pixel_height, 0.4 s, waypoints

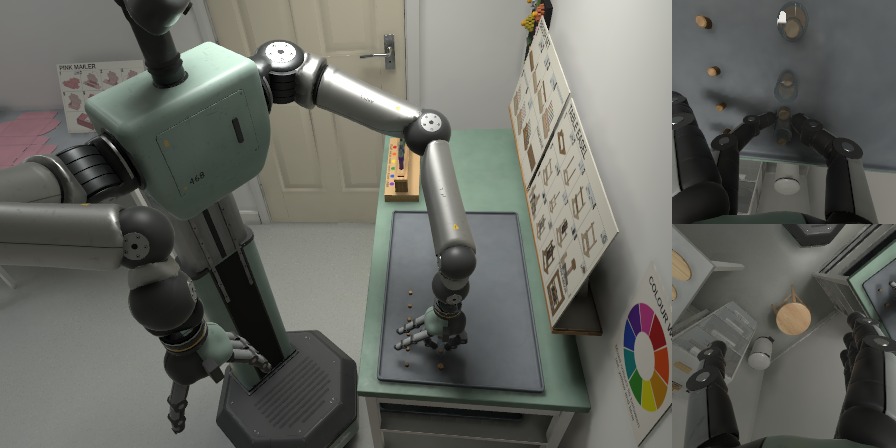R -266 691 360, 0 100 0, 72 0 70, 126, tips 0 -75 145, 23 74 147, 0 74 147, -23 74 147. L 124 1077 639, -5 100 1, 99 5 -14, 15, tips 0 17 145, 23 -100 132, 0 -16 147, -23 -103 129. Base. Camera 1114, -9 70 71, 99 12 0

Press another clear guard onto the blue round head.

R218388423500500500500 L440344038500500501485t500476488i500505504m500536479r500506505 B500500500
